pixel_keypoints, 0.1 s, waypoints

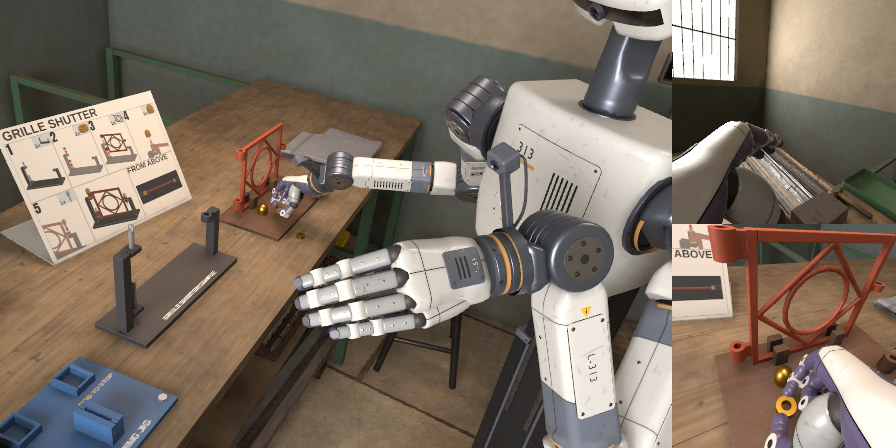R -156 -32 1510, -57 79 23, -42 -52 74, 9, tips 18 29 106, 18 62 107, 6 44 65, -10 42 58, -22 41 53. L 3 60 570, -85 28 44, 47 5 88, 96, tips 15 12 123, 21 -106 124, 4 -106 125, -13 -107 122, -28 -104 102. Camera 811, 14 -85 -51

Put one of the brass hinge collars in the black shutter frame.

R463438438438503436434497432t499500500i501497499m500500500r500501499l500500499 L617542503
